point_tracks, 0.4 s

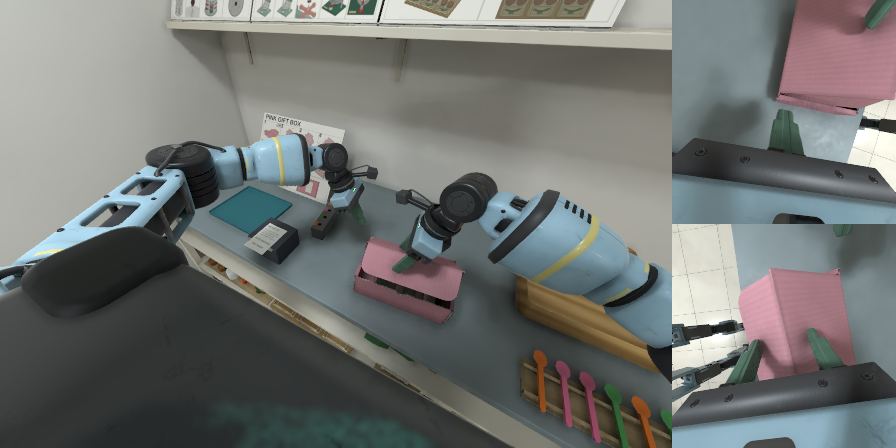R 156 77 530, -31 58 75, 42 -63 66, 63. L 75 -9 662, 43 75 49, -40 65 -65, 0. Base. Head 27 43. Camera 593, 0 -73 -69
0: (433.4, 226.4, 0.439)
1: (396.9, 268.8, 0.502)
2: (404.7, 243.4, 0.557)
10: (343.6, 186.0, 0.602)
11: (359.3, 222.2, 0.655)
12: (361.5, 217.8, 0.668)
base: (0.000, 0.000, 0.000)
head: (0.479, 0.755)

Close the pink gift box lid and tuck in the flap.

0: (433.3, 226.5, 0.440)
1: (396.8, 268.8, 0.503)
2: (404.6, 243.4, 0.557)
10: (379.2, 195.3, 0.615)
11: (391.6, 229.9, 0.669)
12: (393.2, 225.5, 0.682)
